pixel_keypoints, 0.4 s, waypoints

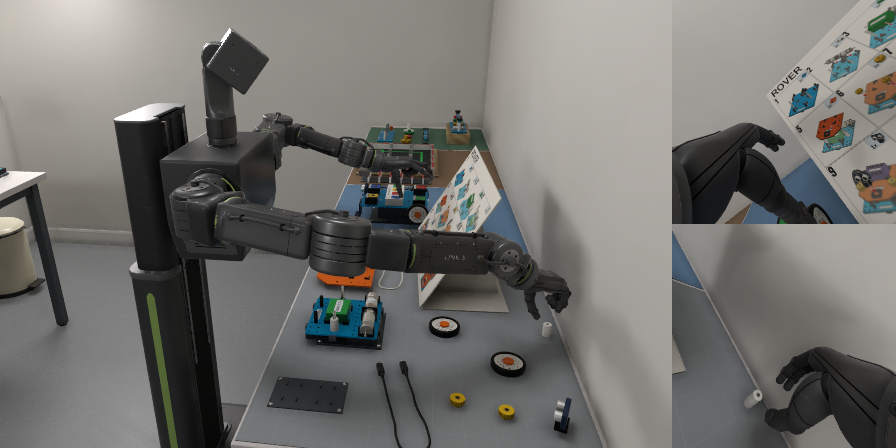R 412 168 1087, 24 87 43, 92 -35 18, 31, tips 12 18 105, 20 61 105, 5 61 105, -8 34 55, -18 33 50. L 226 -109 1574, 58 76 29, -82 52 24, 81, tips 13 11 103, 20 -89 104, 5 -89 105, -9 -33 56, -18 -32 50. Base. Camera 645, -1 -92 -38

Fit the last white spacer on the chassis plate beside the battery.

R704575531697656529721639530t500500500r500500500l500500500 L555391500563455500593427500t500500500m500500500r500500500l500500501 B500500500
